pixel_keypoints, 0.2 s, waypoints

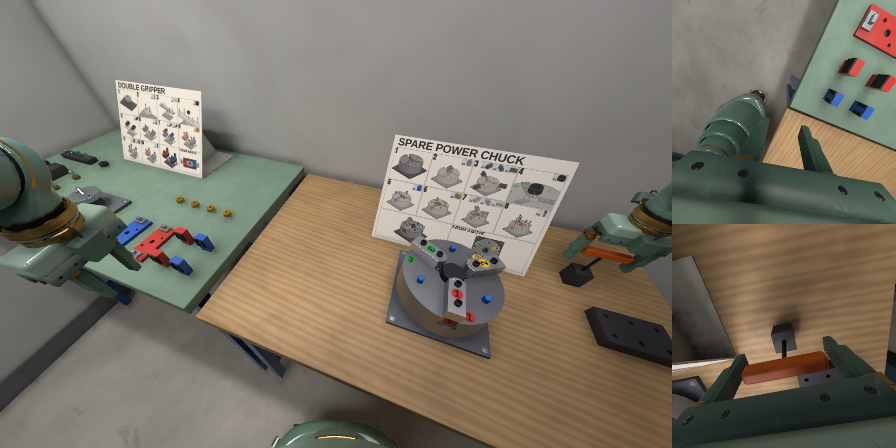R 624 86 535, 0 69 72, 94 24 -23, 104. L -373 92 385, 0 69 72, 18 -71 68, 42. Base. Camera 538, 0 -69 -72

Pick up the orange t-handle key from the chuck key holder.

R807501502734544496783561507 L222508501 B500500500
